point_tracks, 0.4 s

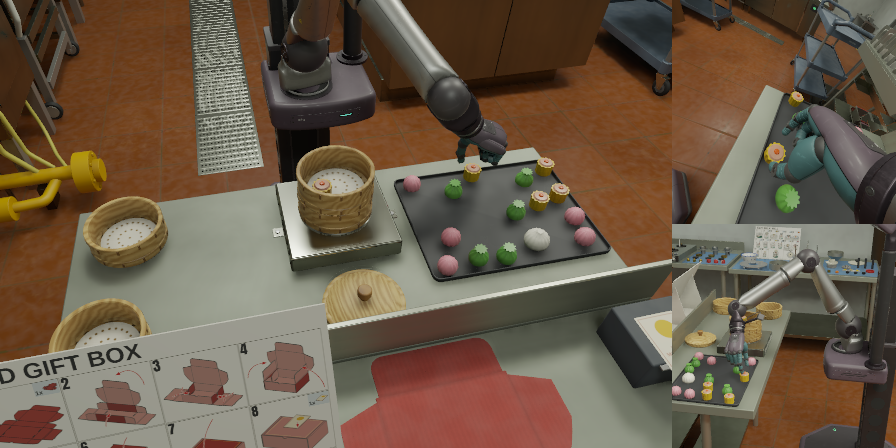R 308 -147 1120, -3 50 87, 99 -9 9, 31, tips 15 15 124, 15 78 125, 7 44 74, -10 40 66, -22 39 59. Base. Camera 775, 0 -69 -72
0: (491.5, 119.0, 1.016)
1: (464.0, 156.9, 1.118)
2: (486.6, 154.9, 1.122)
3: (0.015, 0.015, 0.124)
4: (0.015, 0.078, 0.125)
5: (0.007, 0.044, 0.074)
6: (-0.010, 0.040, 0.066)
7: (-0.022, 0.039, 0.059)
base: (0.000, 0.000, 0.000)

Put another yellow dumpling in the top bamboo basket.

0: (488.0, 135.4, 1.043)
1: (461.4, 170.9, 1.145)
2: (483.5, 168.9, 1.150)
3: (0.015, 0.014, 0.125)
4: (0.015, 0.079, 0.125)
